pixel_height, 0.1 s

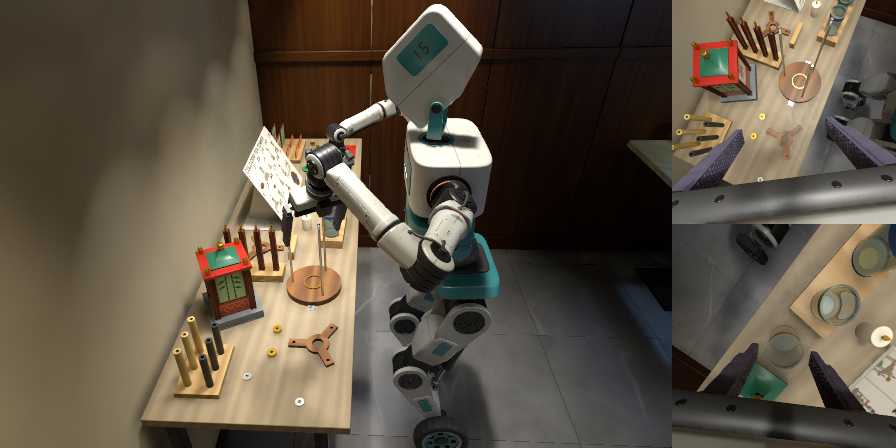R -19 967 1652, 0 100 0, -89 0 -45, 80. L -80 684 976, -17 93 33, 89 0 46, 128. Base. Camera 1060, -2 56 83, 100 3 0

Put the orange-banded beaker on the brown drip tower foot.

R337196073500499500500 L311231376 B500500500
